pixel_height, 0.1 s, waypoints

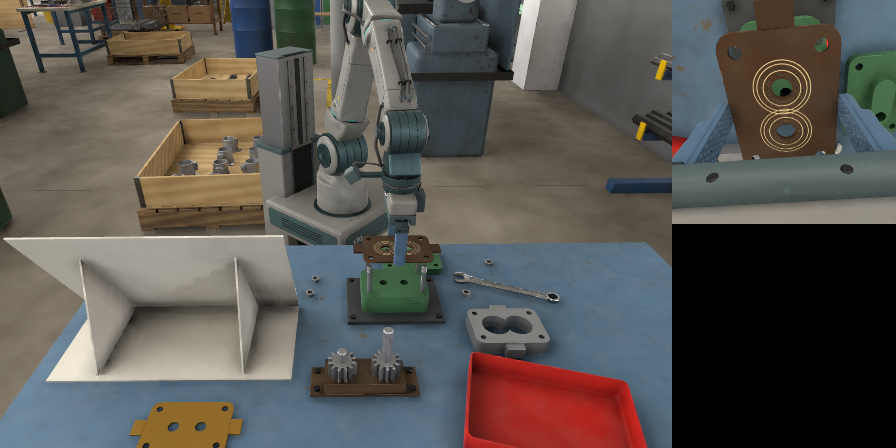R 111 492 758, 0 100 0, 0 0 100, 92. Base. Camera 635, -1 51 86, 100 1 0

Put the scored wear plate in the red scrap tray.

R396234163499499500490 B499500500
